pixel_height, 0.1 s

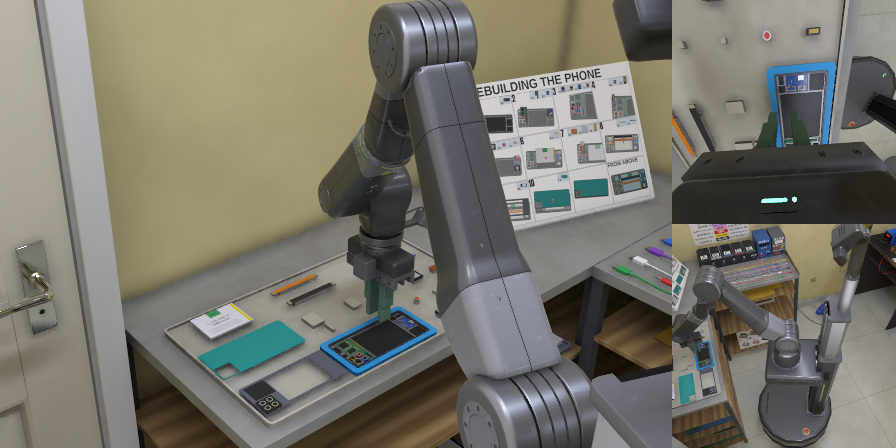R 79 823 1206, 0 100 -1, 65 0 -76, 18. Base. Camera 866, 1 48 88, 100 -1 0

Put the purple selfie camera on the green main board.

R386292043500500500500 B500500500
